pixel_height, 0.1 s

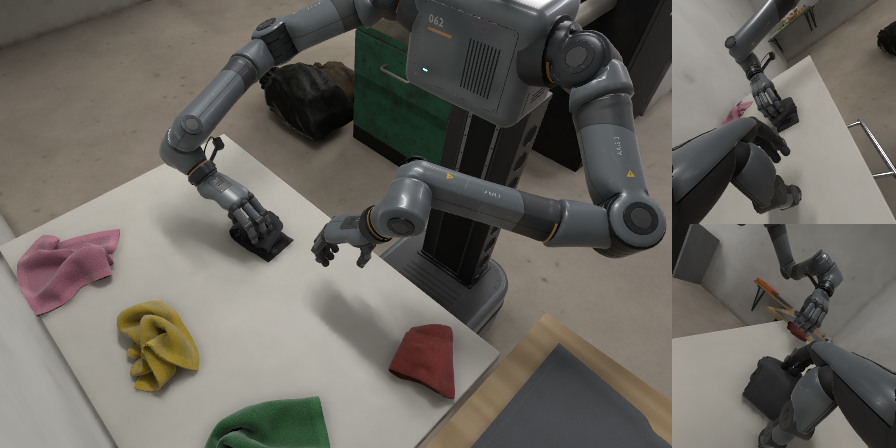R -193 798 722, 25 95 -17, 76 -30 -58, 84, tips 17 -4 124, 28 97 125, 6 97 124, -17 97 122. L 19 738 586, -1 100 0, 90 1 -44, 43, tips 17 -17 124, 26 -76 125, 6 -77 125, -15 -77 121. Base. Camera 953, 0 74 67, 100 0 0

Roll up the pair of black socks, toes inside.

R250224153499500499496t500504500i500497500m500498500r501494499 L346255215500500500499t500500500i500500500m500500500r500500500
